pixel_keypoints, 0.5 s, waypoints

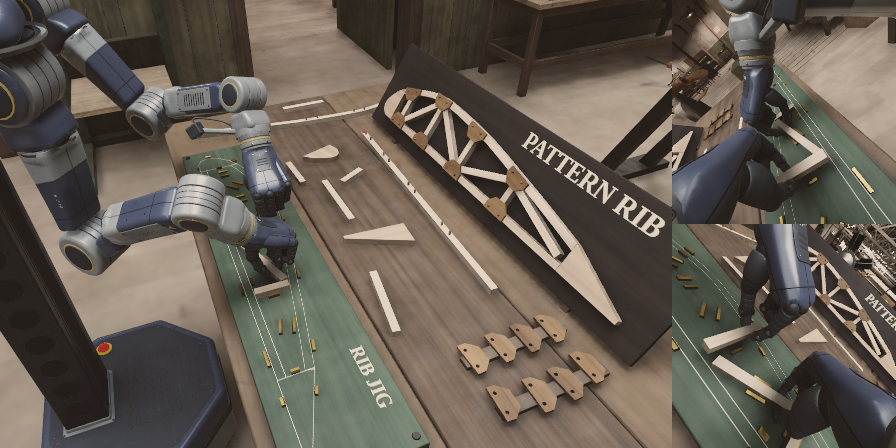R -115 78 911, 2 78 62, 75 -42 50, 6, tips 15 32 124, 16 60 126, 6 45 63, -10 42 56, -22 42 51. L -140 -9 979, 2 78 62, -37 -57 73, 2, tips 16 -35 124, 16 -58 125, 7 -45 62, -10 -43 56, -22 -42 51. Base. Camera 659, -2 -78 -62

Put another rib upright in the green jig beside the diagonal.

R429478491429563490443551494t500498500i499505500m500500500r500500500l500500500 L420415502427490500429497504t503484495i502516494m500500500r500500500l501501500 B500500500
